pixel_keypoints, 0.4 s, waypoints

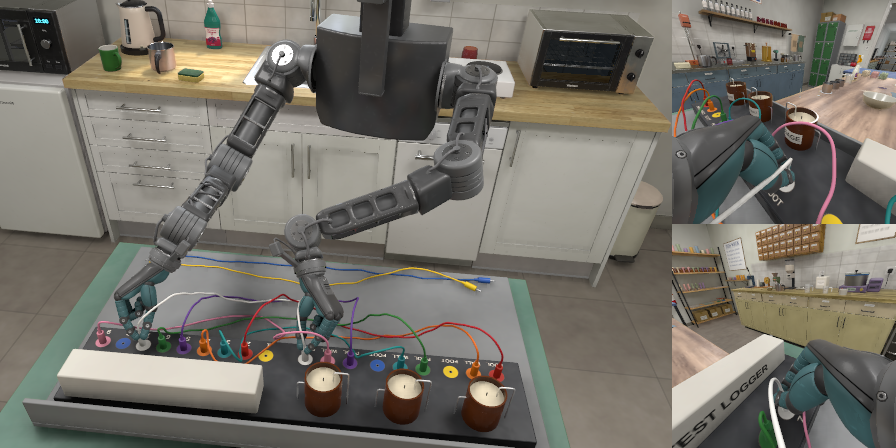R -385 214 1060, 11 99 1, -97 11 -23, 0, tips 18 39 125, 16 53 125, 6 45 63, -10 43 56. L -58 237 1053, -35 93 8, -81 -35 47, 0, tips 16 -38 124, 17 -54 126, 7 -45 63, -10 -43 56. Base. Camera 899, 3 -81 -59

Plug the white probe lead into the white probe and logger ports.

R300579513314666516301668514t498511496i501491497m500500499r500499501 L491600511466679514476688511t500493498i501508497m500501501r500500501 B500500500
